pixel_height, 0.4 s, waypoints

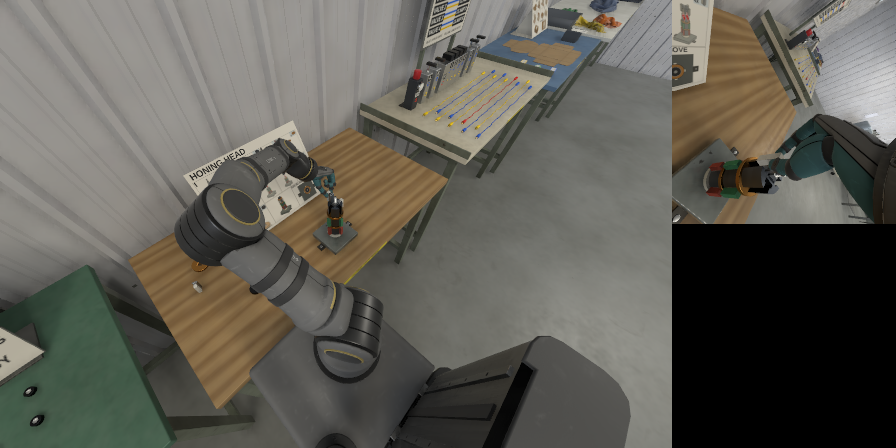R -24 554 545, 22 96 -16, 70 -4 71, 0, tips 13 31 105, 13 49 105, 6 38 53. Base. Camera 761, 0 80 61, 100 0 0

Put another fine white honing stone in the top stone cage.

R327194196499498501501t500507498i501493498m500500500 B500500500
